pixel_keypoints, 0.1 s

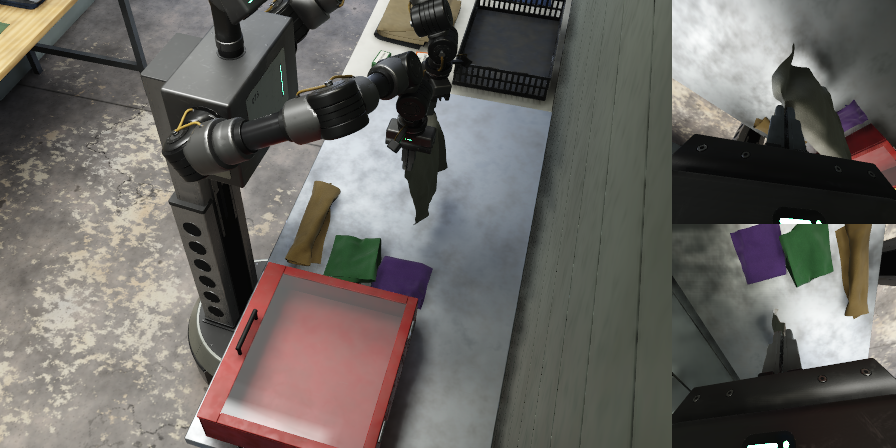R 178 -147 1724, 1 63 77, -95 -25 21, 2. L 247 -304 1852, -6 64 76, 22 76 -62, 2. Base. Camera 1545, -3 -64 -77

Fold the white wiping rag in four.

R540345511539399511533397510 L568265510560320512559315509 B500500500
